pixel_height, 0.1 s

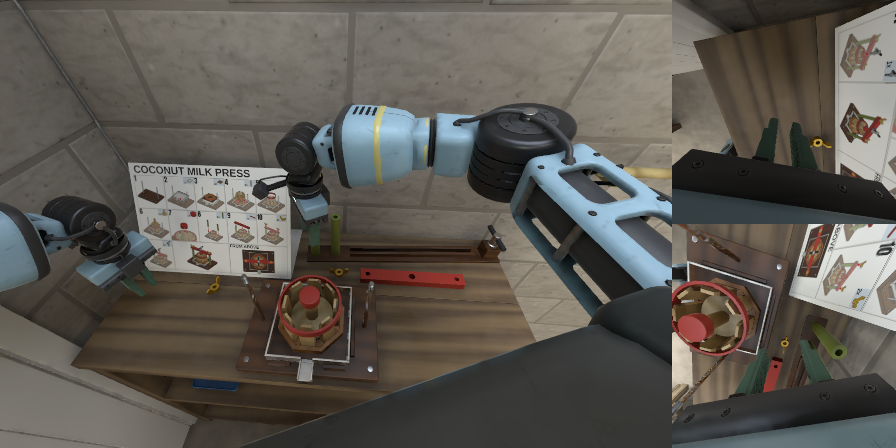R -59 426 399, 0 100 -1, -42 1 91, 44. L -432 507 311, -1 100 0, 45 1 89, 18. Base. Head -16 45. Camera 617, 0 71 71, 100 0 0

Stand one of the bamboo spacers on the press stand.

R310215194501545500500 L144285110
